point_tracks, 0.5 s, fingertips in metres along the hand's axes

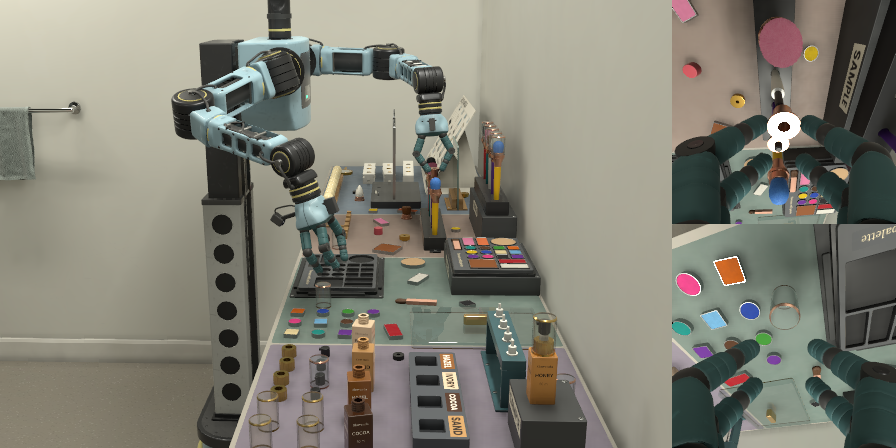R -10 74 1606, 34 93 15, 32 -27 91, 38, tips 19 -27 131, 19 27 131, -19 27 131, -19 -27 131. L 253 -147 2056, 9 99 9, 99 -8 -8, 25, tips 19 21 131, 19 -20 131, -19 -18 130, -19 18 131. Base. Camera 1424, -2 -96 -27
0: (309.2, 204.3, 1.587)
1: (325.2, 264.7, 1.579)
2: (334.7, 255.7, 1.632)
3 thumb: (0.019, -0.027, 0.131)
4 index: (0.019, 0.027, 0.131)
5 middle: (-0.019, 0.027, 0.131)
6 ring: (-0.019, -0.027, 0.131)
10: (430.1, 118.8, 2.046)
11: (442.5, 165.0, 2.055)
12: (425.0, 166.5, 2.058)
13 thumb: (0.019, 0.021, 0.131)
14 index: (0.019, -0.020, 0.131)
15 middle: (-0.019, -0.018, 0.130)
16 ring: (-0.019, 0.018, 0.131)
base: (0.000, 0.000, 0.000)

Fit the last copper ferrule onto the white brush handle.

0: (309.2, 204.4, 1.587)
1: (325.2, 264.7, 1.579)
2: (334.6, 255.8, 1.632)
10: (429.3, 134.4, 2.058)
11: (438.5, 180.5, 2.068)
12: (427.2, 181.5, 2.070)
13 thumb: (0.019, 0.017, 0.130)
14 index: (0.019, -0.016, 0.130)
15 middle: (-0.019, -0.015, 0.130)
16 ring: (-0.019, 0.015, 0.130)
